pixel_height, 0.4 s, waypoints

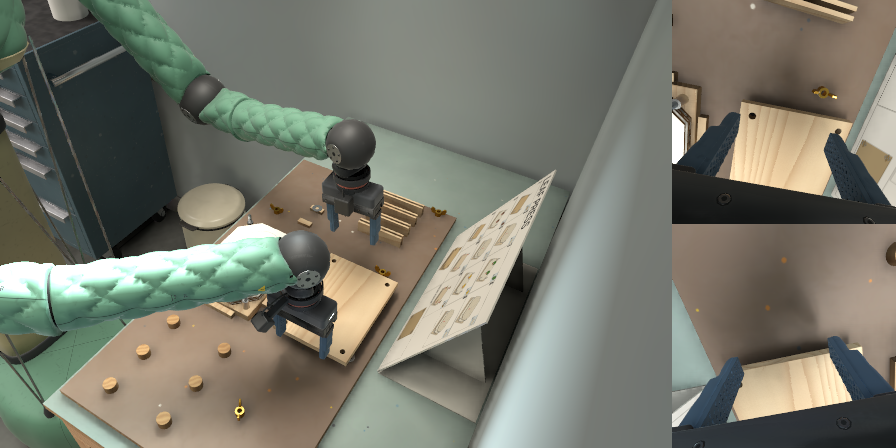R -34 806 549, 0 100 -1, -87 0 50, 80. L 61 756 777, 8 100 -3, 87 -9 -49, 80. Base. Camera 888, 2 69 73, 100 -3 0

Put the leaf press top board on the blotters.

R302339081 L368249083504501509500 B500500500
